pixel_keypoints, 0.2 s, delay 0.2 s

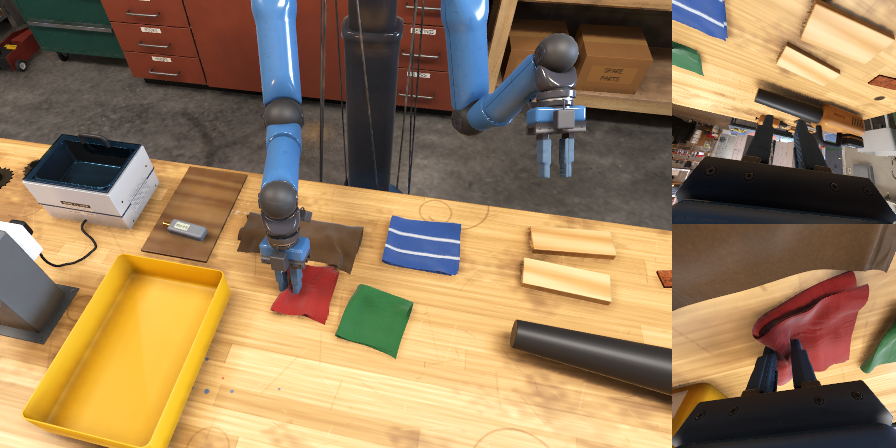R -101 134 1053, 5 81 58, 96 12 -25, 22. L 430 -103 937, 4 99 11, 100 -4 -2, 30. Camera 1799, -4 -62 -78

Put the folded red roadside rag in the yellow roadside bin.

R449526500449589499463591500 L717327500
